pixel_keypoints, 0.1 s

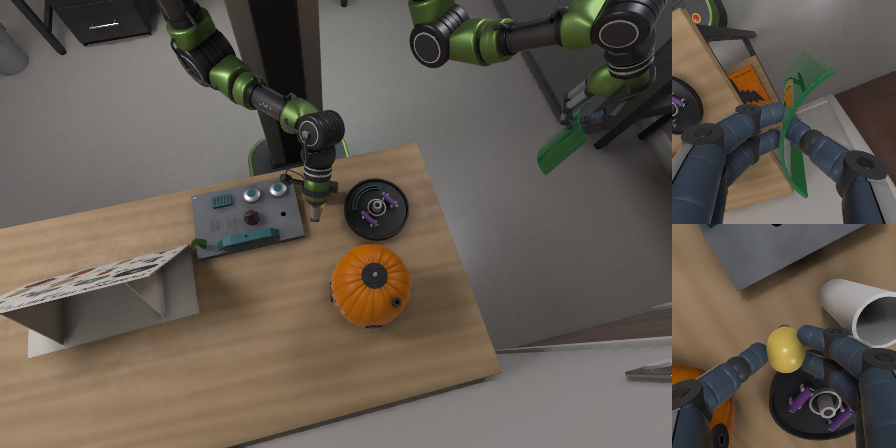R -44 -47 915, -2 33 94, 12 -94 33, 21, tips 0 -20 144, 12 18 146, -12 18 146. L 488 -211 742, -5 34 94, 96 29 -5, 0, tips 0 7 146, 12 -7 147, -12 -7 146. Base. Camera 959, 1 -36 -93

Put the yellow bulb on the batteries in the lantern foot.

R497438495498476498496462493t500515495i500488496m500489496 L782282500t500491496i500506498m500506498 B500500500
